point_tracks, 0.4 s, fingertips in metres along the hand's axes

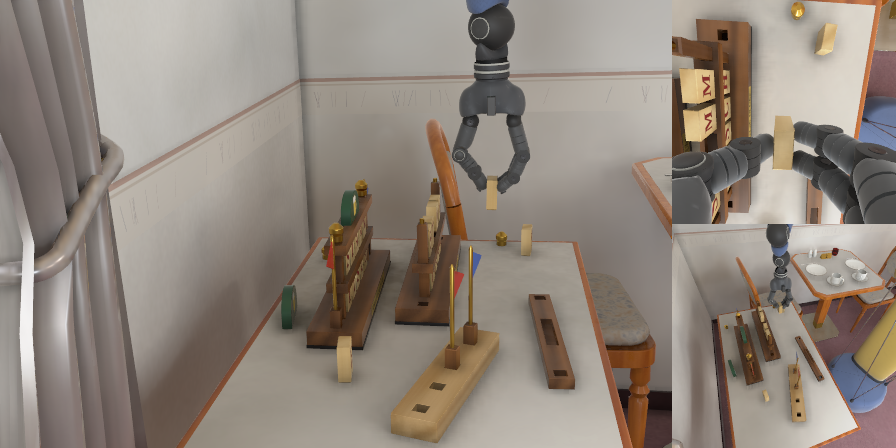R 277 -79 1441, 6 95 29, 98 0 -21, 13, tips 0 -19 176, 15 16 178, -15 16 177. Base. Camera 541, -5 -95 -29
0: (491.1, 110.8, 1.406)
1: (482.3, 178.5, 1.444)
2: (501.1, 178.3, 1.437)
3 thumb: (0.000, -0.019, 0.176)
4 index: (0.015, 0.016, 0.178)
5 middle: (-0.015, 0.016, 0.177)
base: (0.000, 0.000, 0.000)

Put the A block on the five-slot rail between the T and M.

0: (445.8, 98.3, 1.382)
1: (441.3, 167.4, 1.420)
2: (453.0, 167.2, 1.416)
3 thumb: (0.000, -0.006, 0.170)
4 index: (0.015, 0.005, 0.174)
5 middle: (-0.015, 0.006, 0.174)
